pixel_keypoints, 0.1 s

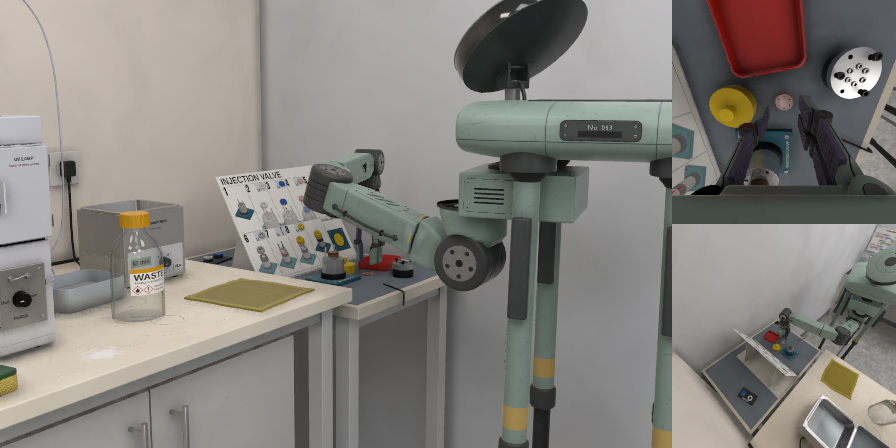R 84 83 2085, 0 99 17, 81 10 -58, 37. Base. Camera 477, 0 -99 -16

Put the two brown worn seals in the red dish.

R528458494517524495538528493
